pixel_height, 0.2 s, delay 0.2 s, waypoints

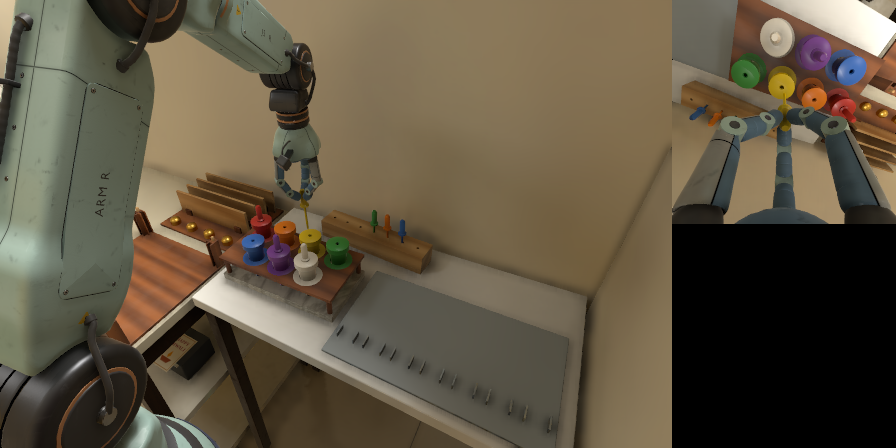R -92 417 677, 1 100 0, -78 1 63, 7, tips 0 -10 146, 11 6 146, -11 7 146. Base. Camera 644, -3 60 80, 100 5 0

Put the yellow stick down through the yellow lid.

R304196219500500501493t500510495i487493492m513493492 B500501500
